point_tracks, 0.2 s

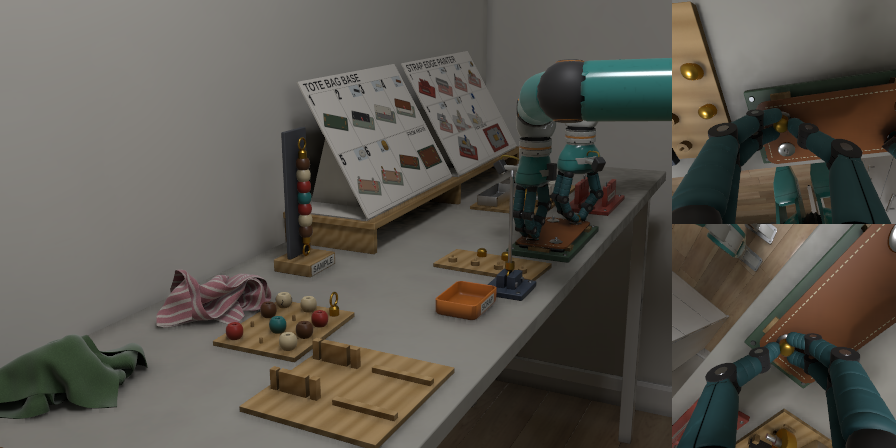R 493 -20 1661, 4 97 26, -96 11 -27, 6, tips 0 -12 145, 12 11 146, -12 10 145. L 380 10 1565, 4 96 27, 66 -22 72, 6, tips 0 12 145, 12 -10 145, -12 -12 145. Base. Camera 484, -3 -96 -27
0: (578.5, 155.3, 1.630)
1: (581.6, 212.6, 1.664)
2: (570.6, 213.9, 1.657)
3: (0.000, -0.012, 0.145)
4: (0.012, 0.011, 0.146)
5: (-0.012, 0.010, 0.145)
10: (533.9, 167.1, 1.533)
11: (535.4, 226.7, 1.574)
12: (528.8, 229.8, 1.556)
13: (0.000, 0.012, 0.145)
14: (0.012, -0.010, 0.145)
15: (-0.012, -0.012, 0.145)
base: (0.000, 0.000, 0.000)

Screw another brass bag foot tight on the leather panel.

0: (578.0, 155.4, 1.629)
1: (580.5, 213.4, 1.658)
2: (570.4, 213.2, 1.662)
3: (0.000, 0.000, 0.140)
4: (0.012, 0.002, 0.143)
5: (-0.012, 0.002, 0.142)
10: (533.6, 167.3, 1.532)
11: (536.6, 227.7, 1.567)
12: (527.6, 229.1, 1.561)
13: (0.000, -0.005, 0.136)
14: (0.012, -0.001, 0.141)
15: (-0.012, -0.001, 0.141)
